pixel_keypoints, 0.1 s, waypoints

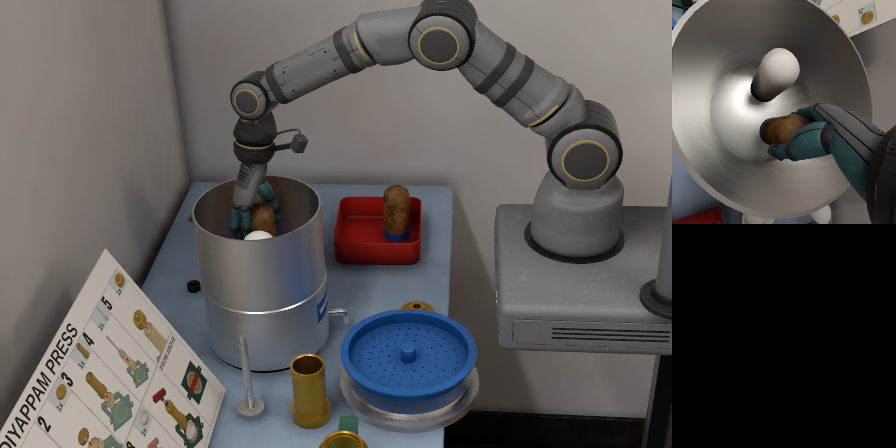R -106 -8 1624, 42 57 71, -67 72 -18, 51, tips 16 33 105, 18 97 101, 2 96 105. Base. Camera 1780, -5 -85 -53

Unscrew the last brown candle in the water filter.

R408429494433465509423509502t500522491i499486506m502485503 B500500500
